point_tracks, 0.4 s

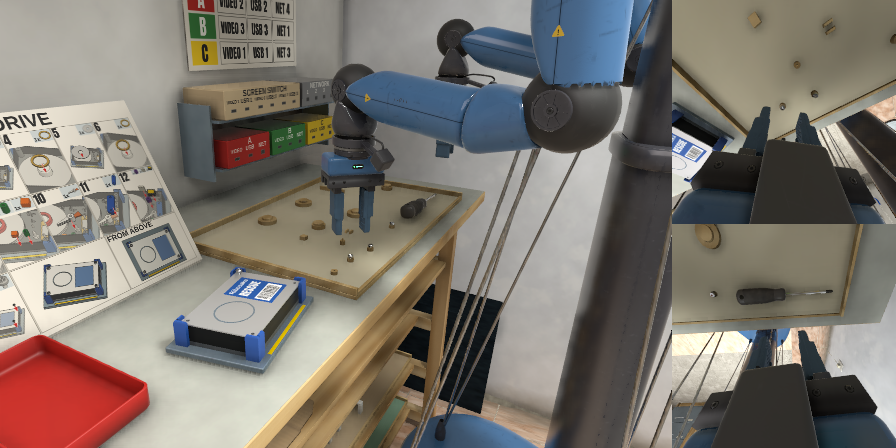R 236 -161 1016, -2 94 35, 38 -32 87, 40. L 25 1 799, -2 93 36, 96 -8 27, 39. Base. Camera 360, 2 -93 -36
0: (449.6, 91.5, 0.974)
1: (441.4, 151.3, 0.990)
2: (446.3, 146.2, 1.043)
10: (352.2, 154.4, 0.757)
11: (366.0, 222.3, 0.807)
12: (333.3, 225.2, 0.791)
base: (0.000, 0.000, 0.000)

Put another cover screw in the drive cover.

0: (449.5, 91.5, 0.974)
1: (441.3, 151.3, 0.990)
2: (446.2, 146.2, 1.043)
10: (351.9, 158.3, 0.759)
11: (365.9, 225.5, 0.811)
12: (333.4, 228.7, 0.795)
